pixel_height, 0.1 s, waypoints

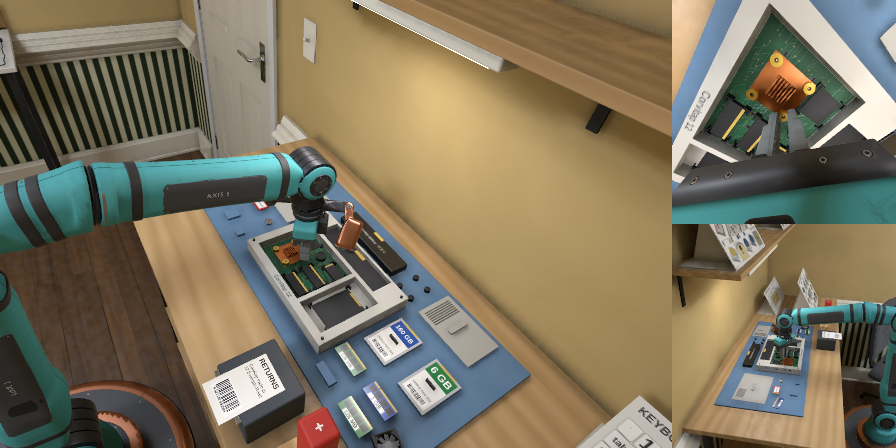R -12 694 663, 0 100 0, 8 0 100, 12. Base. Camera 743, 6 67 74, 100 -8 0

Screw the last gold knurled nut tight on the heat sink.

R304251049499573500496 B500500500
